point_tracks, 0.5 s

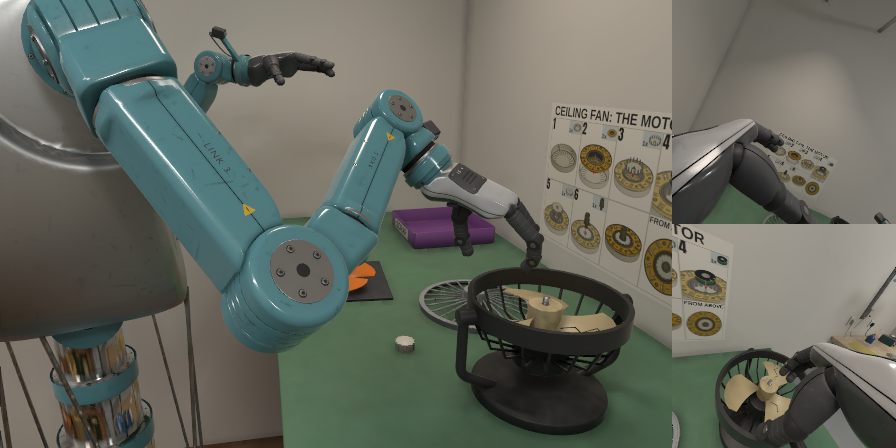R 213 38 645, 32 81 49, 73 12 -67, 70, tips 15 4 124, 24 89 125, 7 89 126. L -61 -297 965, 60 46 -65, -80 37 -48, 96, tips 15 12 123, 21 -106 124, 4 -106 125. Base. Camera 431, -2 -96 -30
0: (479.7, 173.5, 0.586)
1: (465.0, 246.6, 0.675)
2: (529.7, 257.2, 0.614)
3: (0.015, 0.004, 0.124)
4: (0.024, 0.089, 0.125)
5: (0.007, 0.089, 0.126)
10: (272.7, 58.5, 1.043)
11: (279.2, 79.8, 0.938)
12: (327.8, 66.8, 0.993)
13: (0.015, 0.012, 0.123)
14: (0.021, -0.106, 0.124)
15: (0.004, -0.106, 0.125)
base: (0.000, 0.000, 0.000)

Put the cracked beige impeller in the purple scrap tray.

0: (502.4, 188.1, 0.562)
1: (501.1, 254.3, 0.656)
2: (558.4, 276.8, 0.580)
10: (272.7, 58.4, 1.043)
11: (279.2, 79.7, 0.937)
12: (327.8, 66.7, 0.993)
